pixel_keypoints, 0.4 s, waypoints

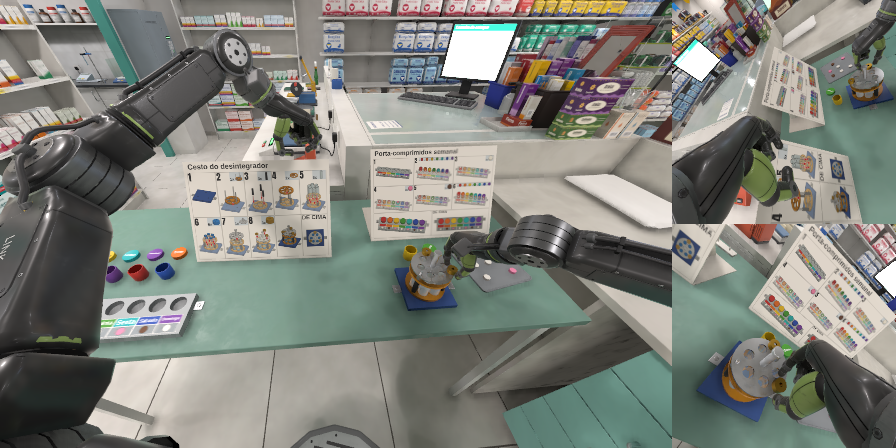R 284 105 544, 0 75 66, -7 -66 75, 15, tips 11 25 124, 19 66 126, 7 45 69, -10 41 63, -22 40 56. L -88 -168 545, 1 76 65, -87 32 -37, 16, tips 17 -25 107, 17 -69 108, 7 -44 74, -10 -41 66, -21 -39 60. Base. Camera 551, 0 -76 -65

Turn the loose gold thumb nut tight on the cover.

R635509501618568511614559490t492513499i508487499m500500500r500500500l501500499 L457314501455399498471394503t499500500i500501500m500500499r500500500l500500500 B500500500
